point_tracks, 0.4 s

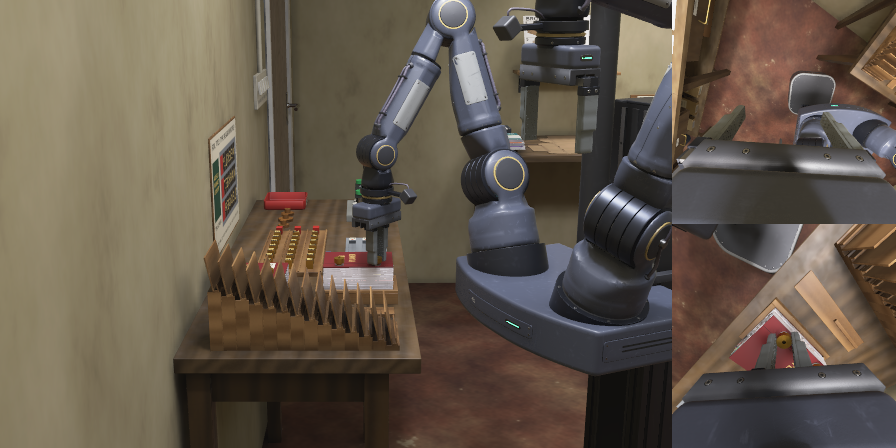R 87 69 1785, 1 97 25, -64 20 -74, 21. L 292 -116 1123, 1 97 25, -37 -23 90, 110. Base. Camera 619, -1 -97 -25
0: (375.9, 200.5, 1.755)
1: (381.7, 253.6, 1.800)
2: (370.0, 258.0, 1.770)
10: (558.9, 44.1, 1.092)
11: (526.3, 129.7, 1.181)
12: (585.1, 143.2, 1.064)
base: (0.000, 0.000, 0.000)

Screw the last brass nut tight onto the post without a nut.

0: (376.1, 200.8, 1.755)
1: (380.7, 256.1, 1.784)
2: (371.3, 255.9, 1.786)
